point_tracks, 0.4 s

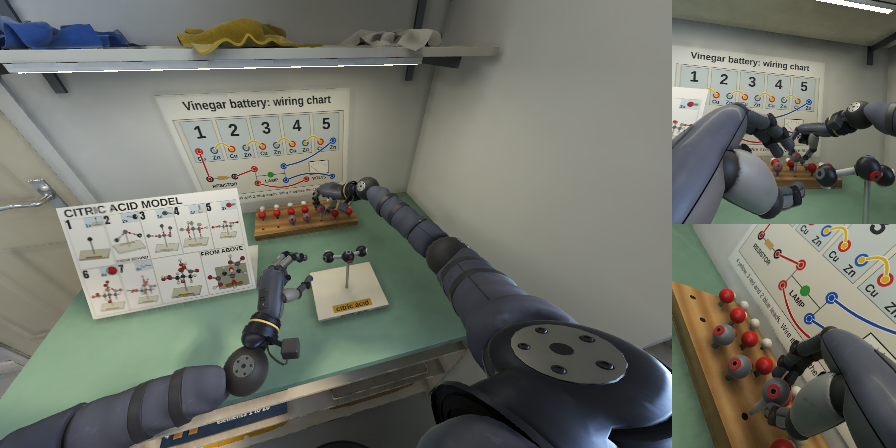R -54 -64 846, -32 52 79, -77 -63 9, 25, tips 15 25 124, 24 65 125, 6 66 125, -10 43 57, -22 41 52. L -76 108 535, 54 -19 82, 38 93 -3, 35, tips 15 -22 124, 24 -72 125, 6 -72 125, -10 -40 66, -21 -39 59. Base. Head -30 39. Camera 583, 0 -77 -63
0: (330.4, 185.2, 0.751)
1: (325.2, 209.7, 0.844)
2: (316.0, 202.2, 0.848)
3: (0.015, 0.025, 0.124)
4: (0.024, 0.065, 0.125)
5: (0.006, 0.066, 0.125)
6: (-0.010, 0.043, 0.057)
7: (-0.022, 0.041, 0.052)
10: (263.0, 290.5, 0.436)
11: (307.5, 279.2, 0.534)
12: (298.9, 257.7, 0.536)
13: (0.015, -0.022, 0.124)
14: (0.024, -0.072, 0.125)
15: (0.006, -0.072, 0.125)
16: (-0.010, -0.040, 0.066)
17: (-0.021, -0.039, 0.059)
base: (0.000, 0.000, 0.000)
head: (-0.516, 0.688)

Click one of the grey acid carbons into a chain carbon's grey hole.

0: (330.4, 185.3, 0.751)
1: (323.7, 208.5, 0.845)
2: (317.5, 203.5, 0.847)
3: (0.015, 0.034, 0.122)
4: (0.023, 0.062, 0.125)
5: (0.006, 0.061, 0.123)
6: (-0.010, 0.043, 0.056)
7: (-0.021, 0.041, 0.051)
10: (277.6, 291.4, 0.445)
11: (319.7, 283.3, 0.539)
12: (312.4, 266.5, 0.548)
13: (0.015, -0.026, 0.124)
14: (0.024, -0.065, 0.125)
15: (0.006, -0.066, 0.125)
